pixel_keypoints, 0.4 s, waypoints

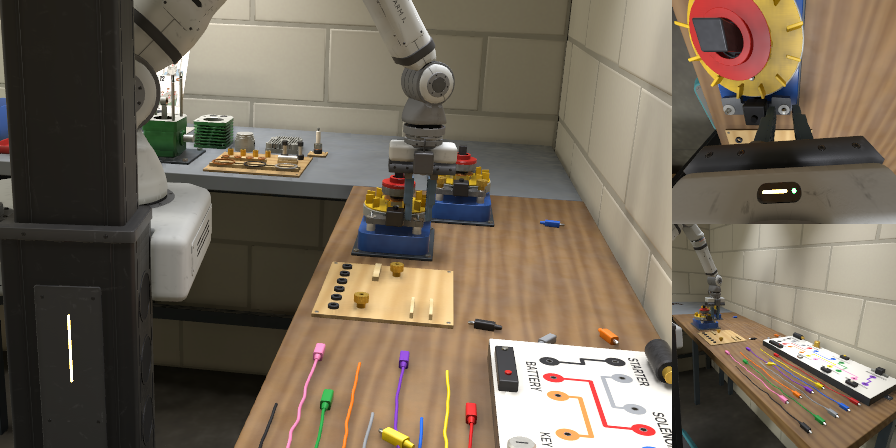R 141 -19 1501, -4 96 28, 100 5 -3, 23. Base. Camera 473, 4 -96 -28

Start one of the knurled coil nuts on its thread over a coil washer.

R581350467563456468589458467 B500500500
